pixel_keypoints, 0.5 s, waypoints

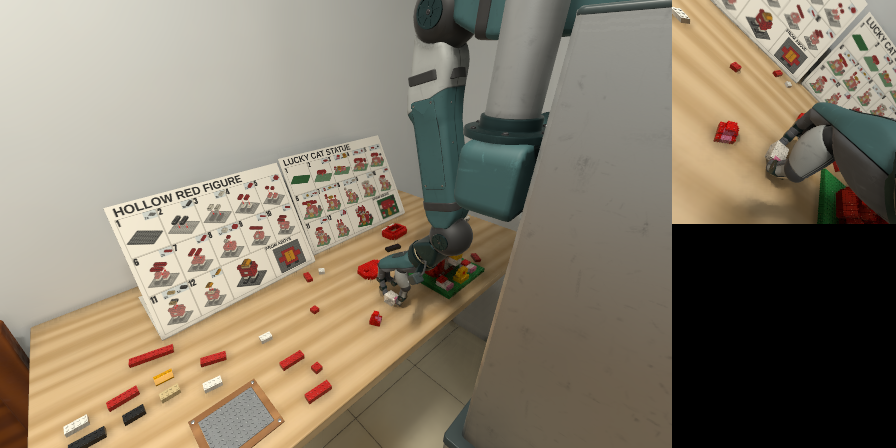R 132 169 761, 2 88 47, -64 -35 68, 15, tips 15 25 124, 15 66 126, 6 44 69. Base. Camera 533, -3 -88 -47

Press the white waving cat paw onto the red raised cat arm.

R552557463558608508550604487t500504500i500496500m500500500
